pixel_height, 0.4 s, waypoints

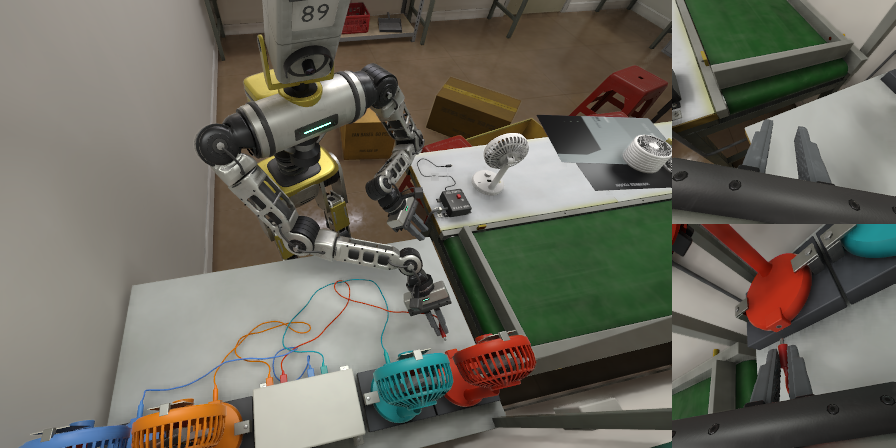R 302 826 214, 45 59 -66, -86 47 -17, 10. L 288 800 502, 71 61 -34, -43 0 -90, 27. Base. Camera 885, 2 83 55, 100 -2 0

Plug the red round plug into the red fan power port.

R443333050501501500490 L421232084 B499500500
